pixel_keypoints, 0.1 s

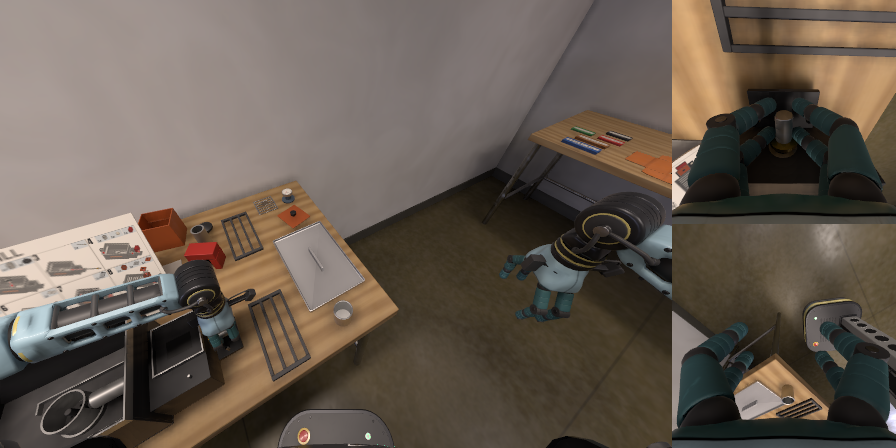R 389 145 480, 0 68 73, -12 73 -68, 74, tips 19 -45 131, 19 45 131, -19 45 131, -19 -45 131. L -279 270 579, -9 72 69, 52 63 -59, 15, tips 18 16 131, 19 -16 131, -19 -17 131, -19 17 131. Base. Head 0 47. Camera 670, 0 -68 -73

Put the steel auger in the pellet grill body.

R725554500676575496693634504t500500500i500500500m500500500r500500500 L375626499391671495387648503t500501499i500500499m500504499r500498499 B500500500
